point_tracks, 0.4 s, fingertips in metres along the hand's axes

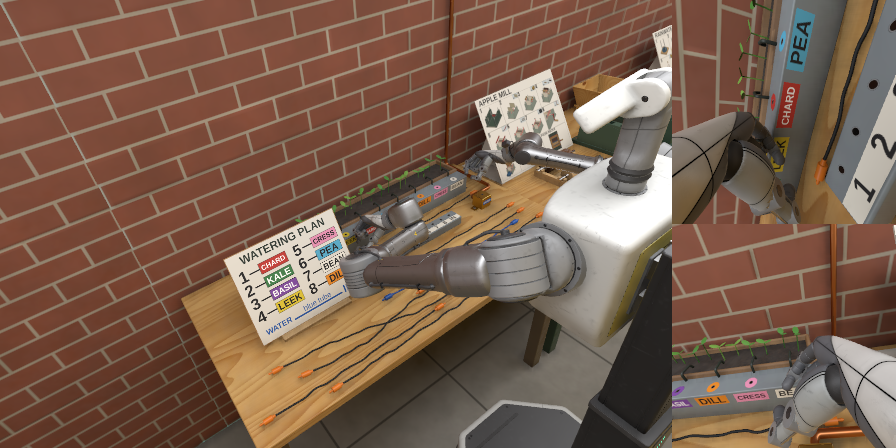R 499 -179 1602, -58 76 29, -31 -54 78, 11, tips 17 31 122, 18 70 124, 7 47 80, -11 44 71. L 82 74 1452, -53 80 29, 37 52 -77, 15, tips 16 -29 122, 18 -73 123, 7 -47 80, -11 -43 72. Base. Camera 1003, -12 -79 -60
0: (489.8, 149.5, 1.567)
1: (470.1, 177.1, 1.590)
2: (465.6, 173.4, 1.614)
3 thumb: (0.017, 0.031, 0.122)
4 index: (0.018, 0.070, 0.124)
5 middle: (0.007, 0.047, 0.080)
6 ring: (-0.011, 0.044, 0.071)
10: (378.8, 216.5, 1.418)
11: (361.3, 247.7, 1.439)
12: (357.0, 241.9, 1.466)
13 thumb: (0.016, -0.029, 0.122)
14 index: (0.018, -0.073, 0.123)
15 middle: (0.007, -0.047, 0.080)
16 ring: (-0.011, -0.043, 0.072)
base: (0.000, 0.000, 0.000)

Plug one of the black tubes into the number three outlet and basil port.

0: (489.8, 149.3, 1.567)
1: (470.1, 177.0, 1.590)
2: (465.6, 173.3, 1.614)
3 thumb: (0.017, 0.032, 0.123)
5 middle: (0.007, 0.047, 0.079)
6 ring: (-0.011, 0.044, 0.072)
10: (380.5, 228.2, 1.430)
11: (360.4, 256.2, 1.463)
12: (357.7, 249.6, 1.490)
13 thumb: (0.016, -0.028, 0.122)
14 index: (0.017, -0.073, 0.124)
